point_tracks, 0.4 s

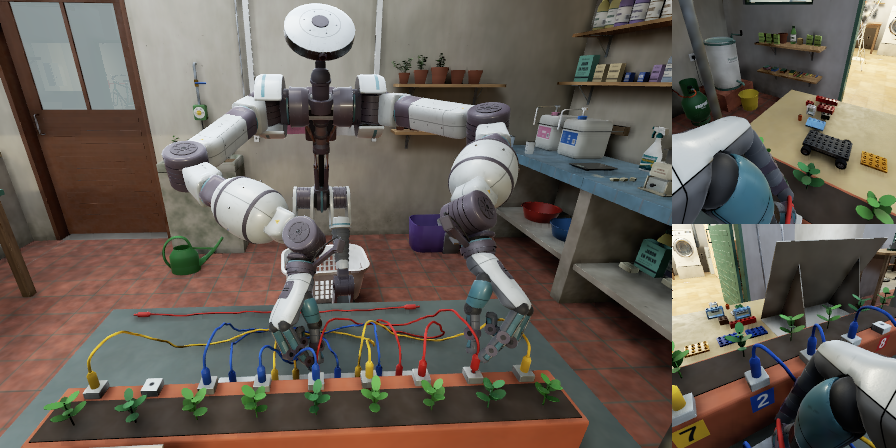R -45 268 681, 40 92 5, -67 33 -67, 0, tips 20 49 154, 24 69 156, 8 54 88. L 257 220 607, -37 93 2, -74 -31 60, 0, tips 20 -47 153, 25 -69 156, 9 -54 89. Base. Camera 602, 0 -92 -39
0: (288.0, 302.7, 0.676)
1: (315.9, 354.2, 0.688)
2: (308.7, 360.1, 0.675)
3: (0.020, 0.049, 0.154)
4: (0.024, 0.069, 0.156)
5: (0.008, 0.054, 0.088)
10: (505.5, 284.3, 0.604)
11: (474.1, 343.8, 0.613)
12: (485.3, 349.7, 0.601)
13: (0.020, -0.047, 0.153)
14: (0.025, -0.069, 0.156)
15: (0.009, -0.054, 0.089)
base: (0.000, 0.000, 0.000)

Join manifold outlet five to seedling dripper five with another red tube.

0: (288.1, 308.7, 0.678)
1: (316.1, 359.7, 0.691)
2: (308.8, 365.8, 0.677)
3: (0.022, 0.055, 0.152)
4: (0.025, 0.061, 0.153)
5: (0.008, 0.055, 0.088)
10: (504.4, 290.7, 0.607)
11: (473.0, 349.7, 0.616)
12: (484.1, 355.7, 0.604)
13: (0.022, -0.054, 0.151)
14: (0.026, -0.061, 0.153)
